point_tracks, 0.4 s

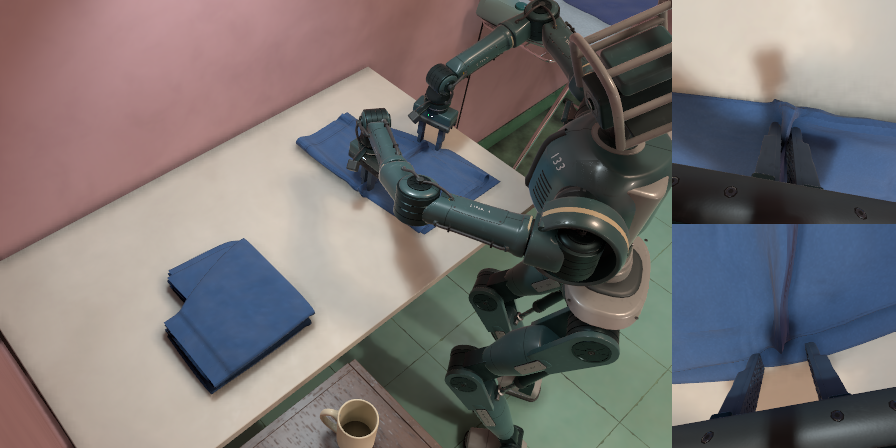R 255 -225 1833, -4 65 76, -82 -45 35, 45. L 82 -103 1722, -4 64 77, -67 -59 45, 8. Base. Camera 2107, 3 -64 -77
0: (435.3, 105.9, 1.741)
1: (439.1, 145.2, 1.821)
2: (418.3, 135.3, 1.844)
10: (370.8, 148.7, 1.630)
11: (363.2, 179.7, 1.728)
12: (370.8, 185.9, 1.715)
base: (0.000, 0.000, 0.000)

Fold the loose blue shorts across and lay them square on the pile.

0: (434.7, 102.7, 1.740)
1: (438.4, 142.3, 1.820)
2: (417.8, 132.2, 1.843)
10: (370.6, 149.2, 1.631)
11: (363.3, 180.6, 1.729)
12: (370.4, 186.3, 1.717)
